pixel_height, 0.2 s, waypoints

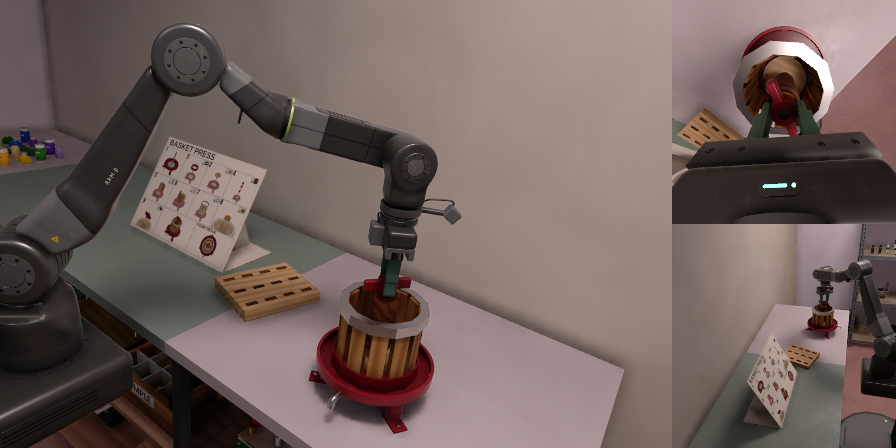R 137 411 761, -1 100 0, 4 0 -100, 35. Base. Camera 643, 4 38 93, 99 -11 0

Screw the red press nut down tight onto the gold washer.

R387282233500548500490 B500500500
